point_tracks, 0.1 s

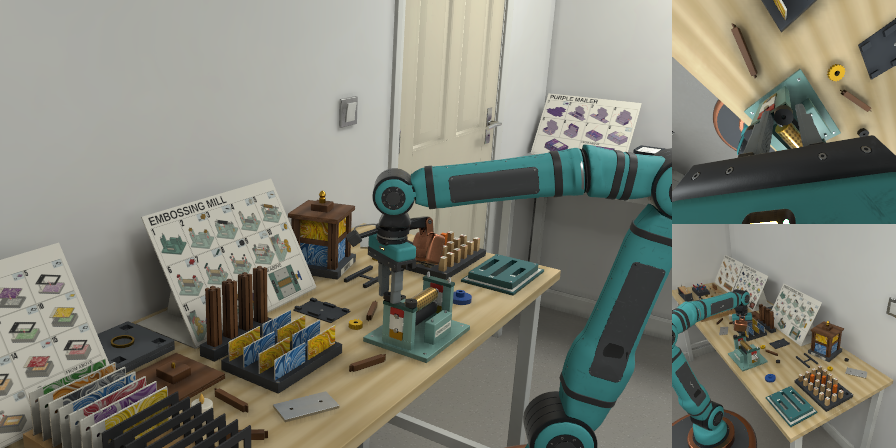R 114 147 1591, -2 95 31, -51 -28 81, 33. Base. Camera 756, 2 -95 -31
0: (391.0, 239.3, 1.553)
1: (395.9, 297.2, 1.569)
2: (381.7, 288.3, 1.612)
base: (0.000, 0.000, 0.000)

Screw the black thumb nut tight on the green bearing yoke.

0: (390.9, 239.3, 1.552)
1: (400.3, 295.0, 1.580)
2: (376.8, 290.5, 1.600)
